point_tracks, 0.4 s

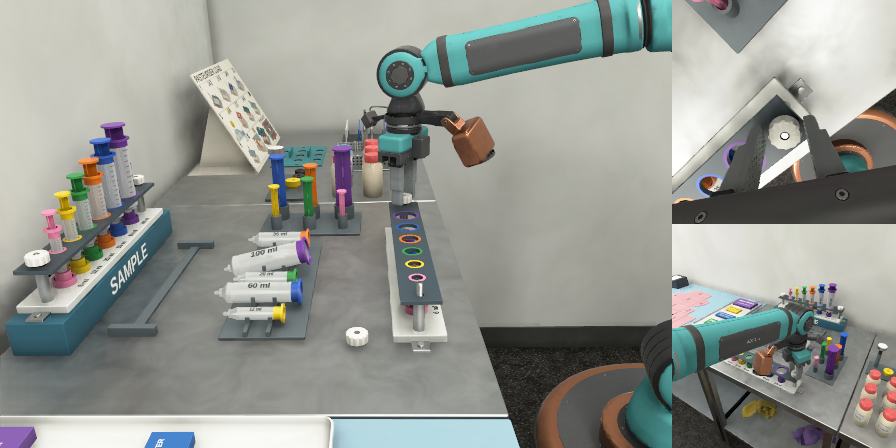R 126 -55 1089, 4 93 36, 55 -32 77, 38. Camera 430, -4 -93 -36
0: (402.8, 130.2, 1.046)
1: (395.3, 198.2, 1.066)
2: (409.6, 189.5, 1.111)

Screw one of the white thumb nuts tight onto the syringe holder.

0: (402.5, 130.3, 1.046)
1: (396.8, 197.1, 1.073)
2: (407.9, 190.8, 1.105)
